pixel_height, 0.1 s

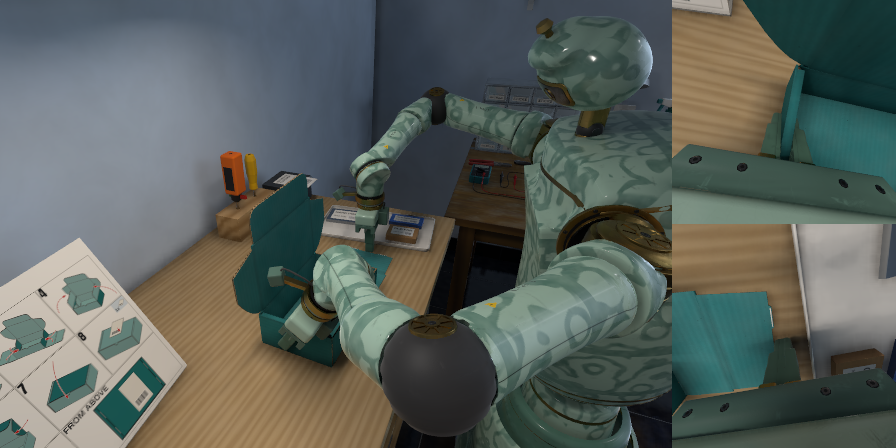R 80 563 876, 3 100 2, 29 -3 96, 0. L -93 547 541, -48 85 22, 42 1 91, 9. Base. Camera 576, -1 49 87, 100 1 0

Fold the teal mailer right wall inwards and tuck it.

R369247013500500500500 L286340024501500501496 B500500500
